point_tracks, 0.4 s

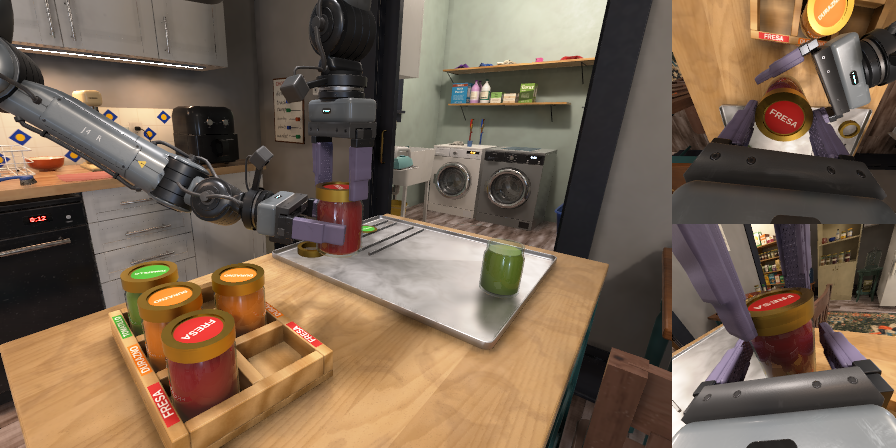R 12 -1 530, 97 17 -17, -21 29 -93, 94. L 6 -55 513, -1 96 29, -62 -23 75, 72. Base. Camera 330, 1 -95 -30
0: (269.0, 210.0, 0.549)
1: (348.8, 212.7, 0.583)
2: (334.8, 234.4, 0.477)
10: (340.1, 100.7, 0.478)
11: (320.7, 181.7, 0.548)
12: (359.8, 191.3, 0.479)
base: (0.000, 0.000, 0.000)

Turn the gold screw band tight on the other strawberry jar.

0: (234.2, 208.3, 0.556)
1: (314.7, 210.5, 0.593)
2: (295.7, 231.4, 0.486)
10: (336.6, 99.9, 0.469)
11: (316.1, 183.3, 0.530)
12: (357.1, 190.8, 0.480)
